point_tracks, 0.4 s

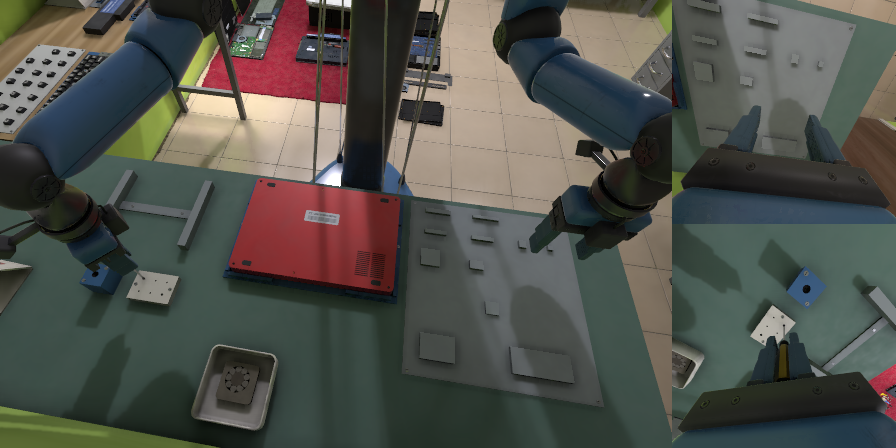R -356 62 589, -2 51 86, -64 -67 39, 18. L 359 35 566, -1 52 85, 99 14 -7, 63. Base. Camera 633, 2 -52 -86
0: (78.1, 223.2, 0.486)
1: (126.5, 268.0, 0.582)
2: (117.4, 252.0, 0.597)
10: (609.8, 202.1, 0.464)
11: (585.9, 248.5, 0.563)
12: (532.5, 241.0, 0.569)
base: (0.000, 0.000, 0.000)

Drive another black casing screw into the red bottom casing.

0: (78.5, 223.2, 0.488)
1: (124.7, 264.6, 0.586)
2: (119.8, 256.0, 0.595)
